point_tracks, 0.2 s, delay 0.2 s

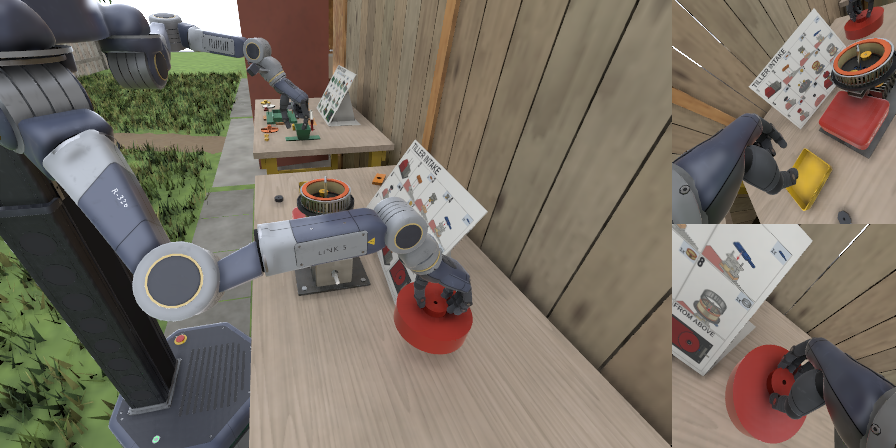R 197 152 599, -2 83 56, 98 -11 19, 37, tips 15 21 124, 22 71 125, 4 74 126, -13 67 121, -28 69 109. L -130 -323 978, -2 83 56, -97 -14 18, 21, tips 15 -22 124, 15 -72 125, 7 -44 74, -10 -40 66, -22 -39 60. Base. Camera 606, 1 -83 -56
0: (447.1, 252.5, 0.531)
1: (420.2, 301.1, 0.593)
2: (446.2, 296.7, 0.604)
3: (0.015, 0.021, 0.124)
4: (0.022, 0.071, 0.125)
5: (0.004, 0.074, 0.126)
6: (-0.013, 0.067, 0.121)
7: (-0.028, 0.069, 0.109)
10: (292.8, 84.3, 0.911)
11: (289.1, 123.7, 0.982)
12: (301.1, 124.7, 0.975)
13: (0.015, -0.022, 0.124)
14: (0.015, -0.072, 0.125)
15: (0.007, -0.044, 0.074)
16: (-0.010, -0.040, 0.066)
17: (-0.022, -0.039, 0.060)
base: (0.000, 0.000, 0.000)

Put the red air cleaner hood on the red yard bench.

0: (449.1, 286.7, 0.555)
1: (426.6, 329.5, 0.618)
2: (445.3, 326.1, 0.625)
3: (0.016, 0.043, 0.118)
4: (0.021, 0.059, 0.122)
5: (0.004, 0.064, 0.123)
10: (292.8, 84.2, 0.911)
11: (289.1, 123.7, 0.982)
12: (301.1, 124.7, 0.975)
13: (0.015, -0.021, 0.124)
16: (-0.010, -0.040, 0.065)
17: (-0.021, -0.039, 0.059)
